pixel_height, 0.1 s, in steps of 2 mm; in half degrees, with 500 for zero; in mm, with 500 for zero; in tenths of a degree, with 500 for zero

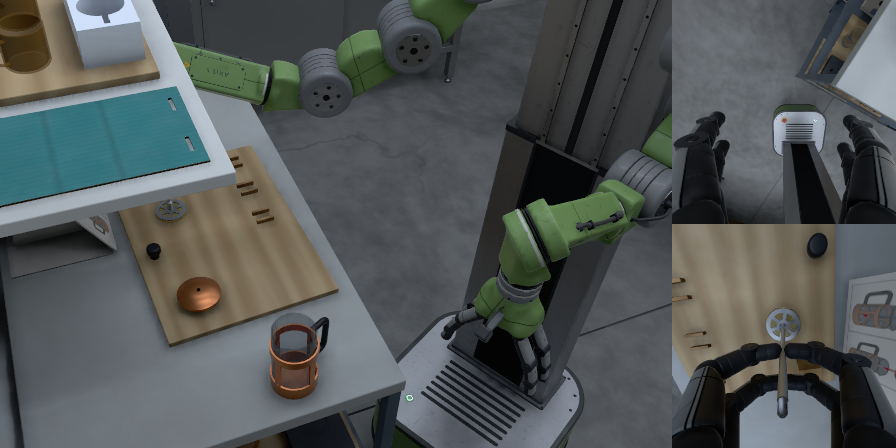R -290 945 1115, -1 100 0, -95 -1 -31, 1, tips 19 -9 130, 18 8 129, -18 6 129, -18 -5 129. L 280 915 680, -2 100 0, -75 -2 66, 126, tips 18 74 147, 18 -74 147, -18 -74 147, -18 74 147. Base. Camera 1901, 3 69 72, 100 -4 0

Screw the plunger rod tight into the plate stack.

R169171476500559500499t500509495i500486493m500488492r500513492 L493352493500500500500 B500500500
